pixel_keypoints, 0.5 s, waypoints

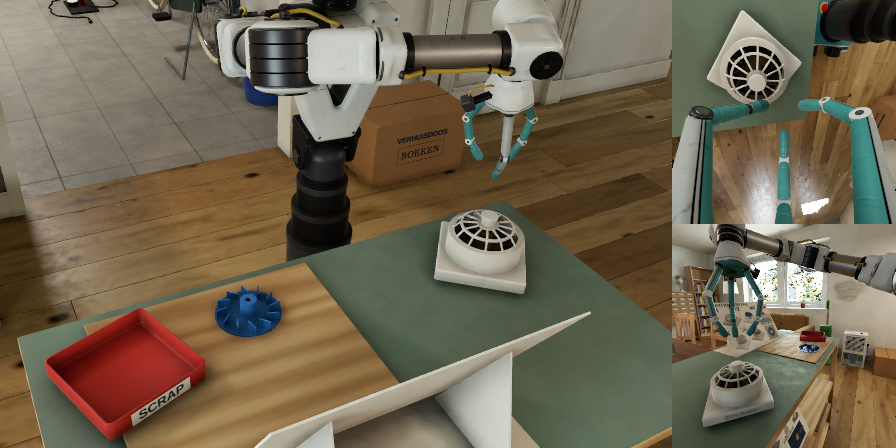R 285 -113 1270, 3 63 78, 6 -78 63, 46, tips 0 -29 199, 25 15 200, -25 15 200. Camera 826, 6 -82 -58

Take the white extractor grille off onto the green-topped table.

R675329497665437471657406485t500500500i500500500m500500500
